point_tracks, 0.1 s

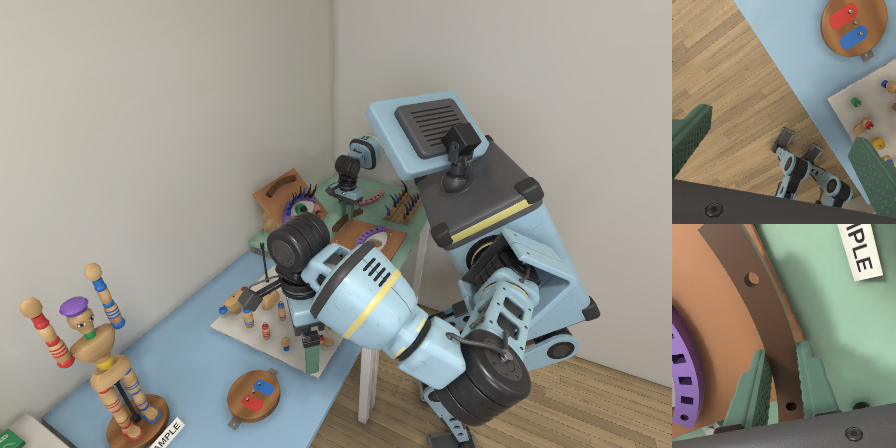R 44 -34 1354, 1 85 53, -78 -33 53, 21. L -56 203 612, -1 85 52, -28 -50 82, 110. Base. Camera 1492, -1 -85 -53
0: (346.5, 186.9, 1.290)
1: (350.3, 216.1, 1.343)
2: (341.9, 212.8, 1.365)
10: (300.6, 286.0, 0.549)
11: (296.5, 310.9, 0.665)
12: (311.9, 367.9, 0.559)
base: (0.000, 0.000, 0.000)

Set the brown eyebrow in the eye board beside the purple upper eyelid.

0: (343.3, 194.3, 1.265)
1: (345.1, 222.8, 1.324)
2: (340.6, 221.4, 1.333)
10: (300.7, 286.7, 0.549)
11: (296.7, 311.5, 0.665)
12: (312.1, 368.6, 0.559)
